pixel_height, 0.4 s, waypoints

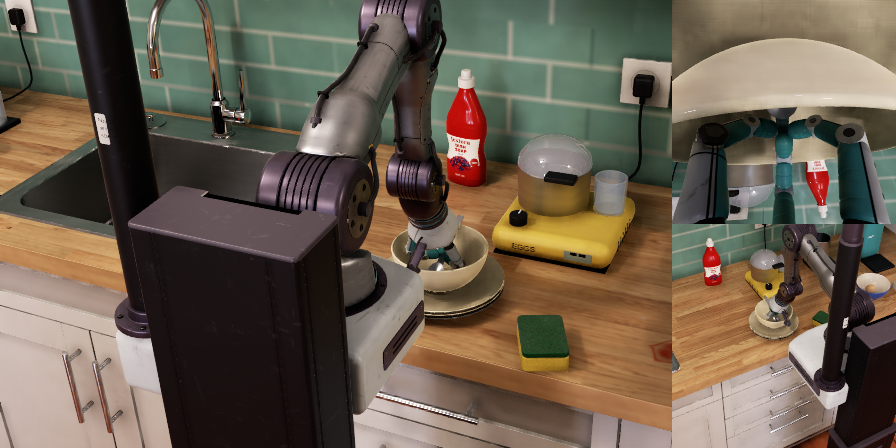R 114 811 1330, 21 85 48, -54 -31 78, 4, tips 0 -14 112, 10 6 112, -1 1 108. Camera 874, -3 49 87, 100 7 0

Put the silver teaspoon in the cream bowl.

R443254063500500500514t500494500i506504500m490505501
